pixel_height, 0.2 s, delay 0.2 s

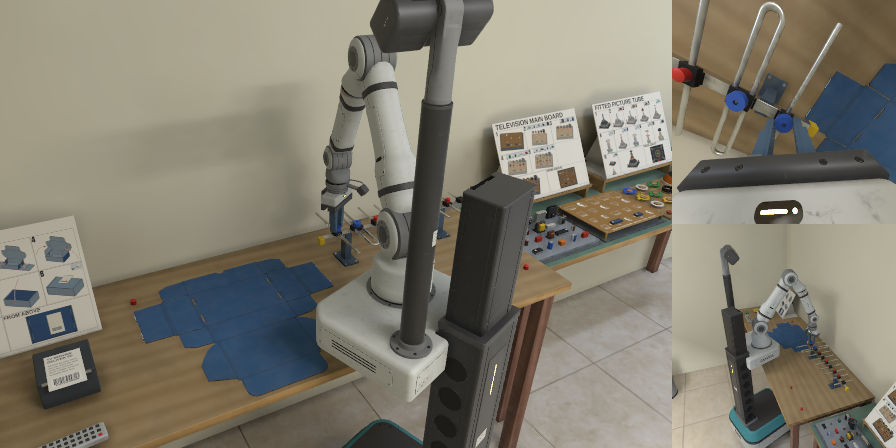R 19 875 1525, 0 100 0, -47 0 -88, 25. Base. Camera 1003, 1 49 87, 100 -2 0

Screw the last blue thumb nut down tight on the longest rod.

R335225128500501500513 B500500500
